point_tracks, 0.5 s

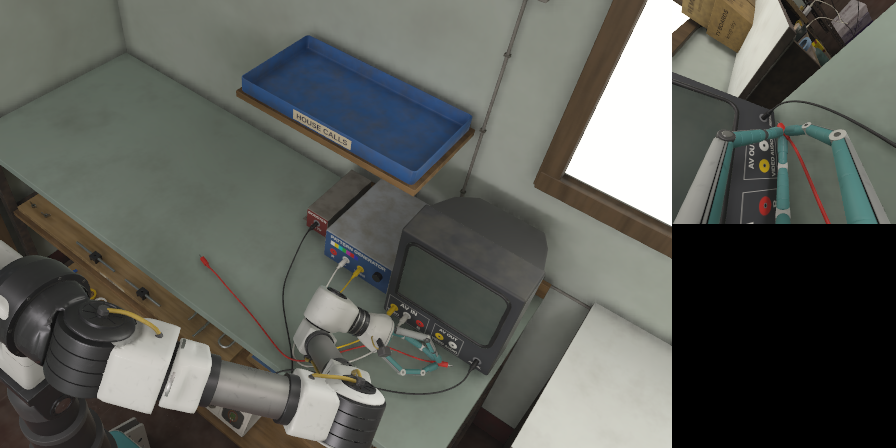R 221 306 1418, 82 46 35, -57 50 65, 4, tips 0 -8 198, 8 2 198, -8 2 198. Base. Camera 1283, 8 -66 -74
0: (391.9, 338.8, 1.375)
1: (437.5, 357.9, 1.410)
2: (430.4, 361.7, 1.425)
3: (0.000, -0.008, 0.198)
4: (0.008, 0.002, 0.198)
5: (-0.008, 0.002, 0.198)
base: (0.000, 0.000, 0.000)

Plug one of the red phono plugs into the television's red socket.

0: (385.6, 347.0, 1.366)
1: (432.0, 355.4, 1.413)
2: (426.6, 359.5, 1.426)
3: (0.000, -0.007, 0.197)
4: (0.004, 0.002, 0.197)
5: (-0.003, 0.002, 0.196)
